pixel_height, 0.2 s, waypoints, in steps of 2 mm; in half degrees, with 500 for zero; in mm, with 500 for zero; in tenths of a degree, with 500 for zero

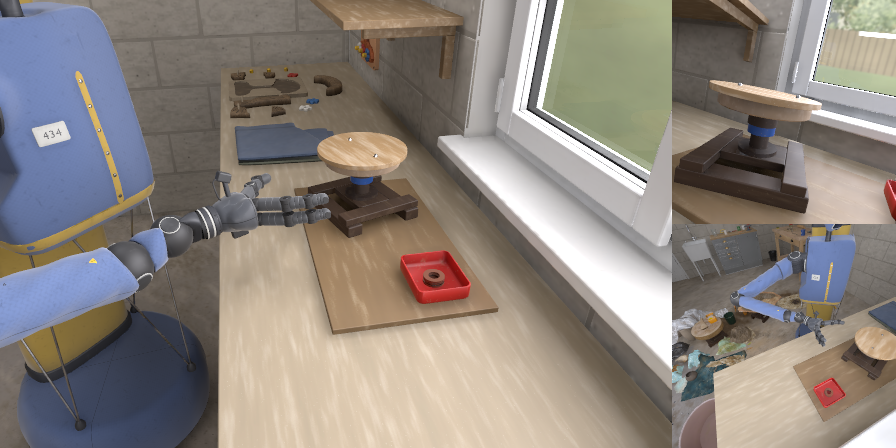R -83 469 930, 83 -7 56, 55 -15 -82, 152, tips 0 -119 156, 15 119 160, -15 119 160. Base. Camera 1362, 0 51 86, 100 1 0

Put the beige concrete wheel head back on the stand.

R294189446500500500500t500500500i500500500m500500500
